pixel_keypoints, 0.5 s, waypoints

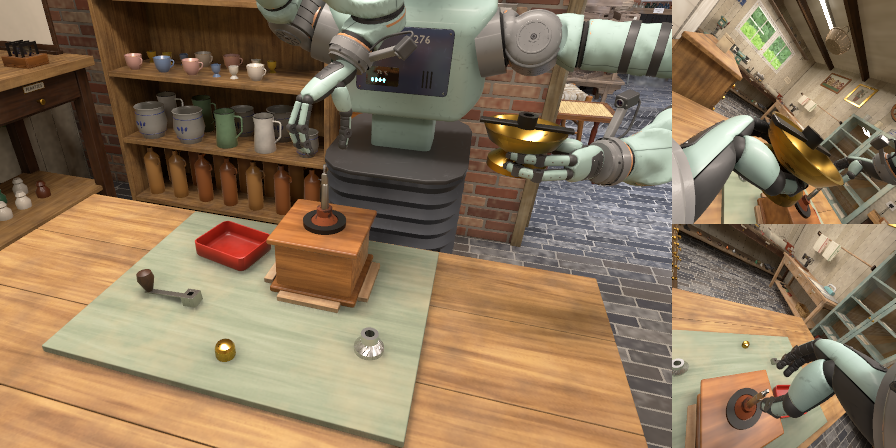R -16 -115 675, 6 93 37, -91 20 -36, 41, tips 13 12 105, 21 66 106, 5 66 106. L 238 -97 622, -93 -23 28, 36 -47 81, 48, tips 13 -11 104, 16 -68 105, 4 -73 105. Base. Camera 488, 2 -86 -51

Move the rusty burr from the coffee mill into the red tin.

R483359582507469576468480576t500499500i500500500m500500500 L777415499679379490678400510t501479497i503511499m499510499 B500500500
